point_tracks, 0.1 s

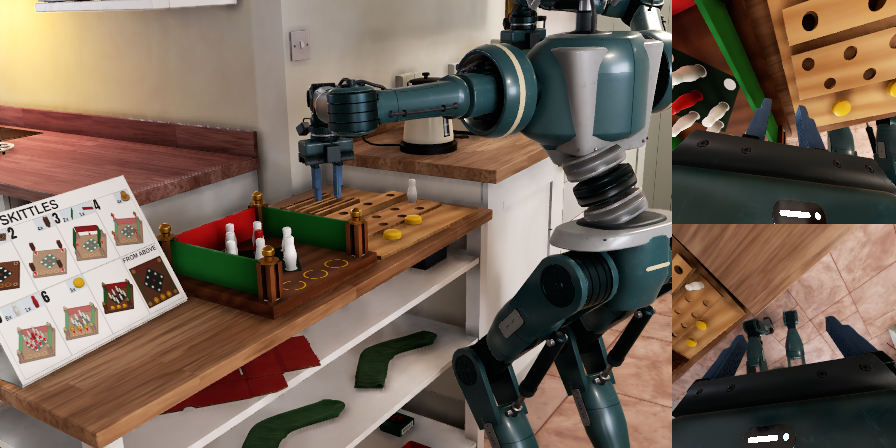R 472 -370 1945, 4 95 30, 89 -17 43, 110. L -18 -67 1675, 4 96 29, 92 -15 36, 35. Base. Camera 1295, -4 -95 -30
0: (522.3, 28.5, 1.909)
1: (500.5, 79.5, 1.917)
2: (540.6, 74.9, 1.973)
10: (324.5, 138.3, 1.640)
11: (338.2, 190.9, 1.685)
12: (315.1, 194.2, 1.666)
base: (0.000, 0.000, 0.000)

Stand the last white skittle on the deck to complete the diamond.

10: (338.1, 134.2, 1.679)
11: (351.5, 185.5, 1.724)
12: (329.0, 188.8, 1.705)
